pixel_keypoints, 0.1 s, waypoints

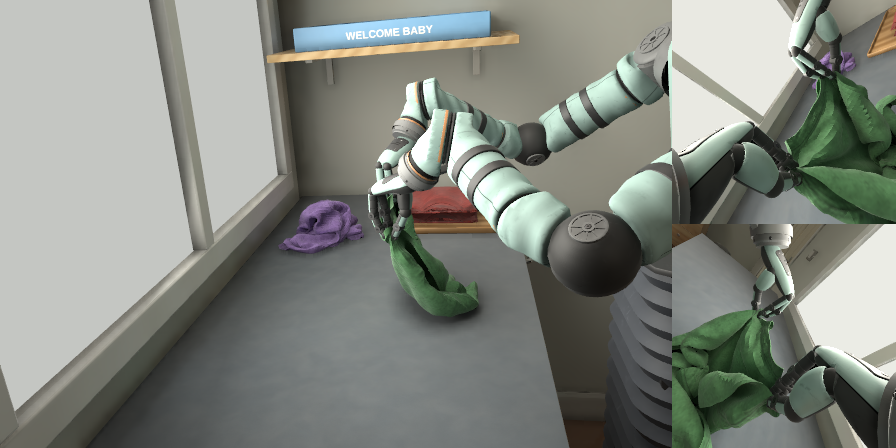R 105 -47 1124, 0 97 26, -76 17 -62, 0, tips 12 27 104, 17 36 103, 6 38 104. L 84 11 981, -3 92 40, 81 26 -53, 0, tips 13 -26 104, 18 -38 104, 5 -39 105. Base. Camera 1290, -9 -94 -32

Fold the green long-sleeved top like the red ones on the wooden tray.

R562344488567440490559442489t502520493i499489494m499495497 L560379490562488489554485487t502479493i497512494m499506496 B500500500
